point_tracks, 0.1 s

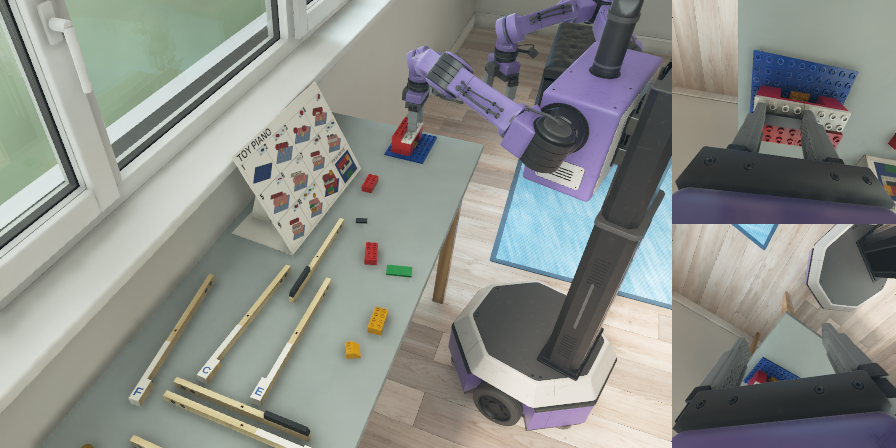R 496 -394 1741, 1 75 66, 40 61 -69, 94. L 253 -323 1809, 1 75 66, -40 61 -69, 47. Base. Camera 1763, -1 -75 -66
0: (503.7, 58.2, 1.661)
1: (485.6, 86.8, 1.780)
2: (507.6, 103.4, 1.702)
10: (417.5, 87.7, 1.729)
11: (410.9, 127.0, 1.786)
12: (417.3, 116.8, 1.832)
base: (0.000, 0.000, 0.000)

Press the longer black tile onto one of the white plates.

0: (503.6, 58.3, 1.662)
1: (485.4, 86.8, 1.781)
2: (507.4, 103.5, 1.702)
10: (417.2, 90.1, 1.735)
11: (411.1, 128.4, 1.795)
12: (416.6, 119.7, 1.834)
